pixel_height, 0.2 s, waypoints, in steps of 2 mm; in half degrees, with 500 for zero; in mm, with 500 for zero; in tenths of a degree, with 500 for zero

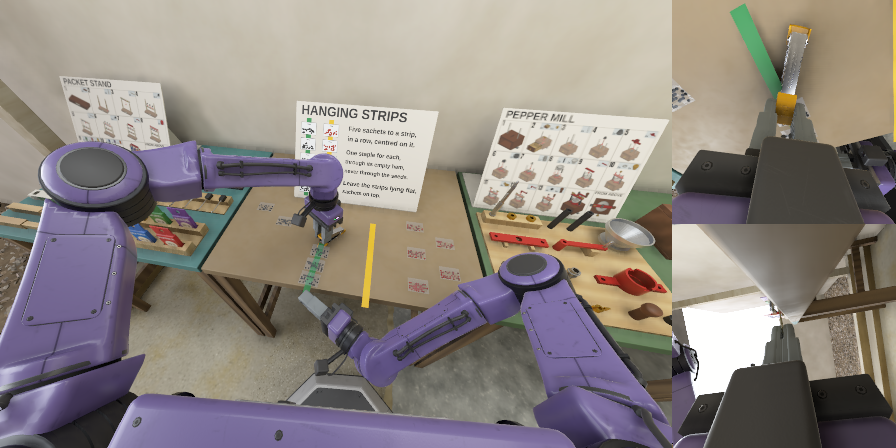R -75 544 218, -76 0 65, 0 100 0, 2. L -37 502 382, -5 100 -5, 68 0 -73, 20. Base. Camera 1307, 0 76 64, 100 0 0

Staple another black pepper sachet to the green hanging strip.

R305297381500500500499 L321236402500500500480 B500500500
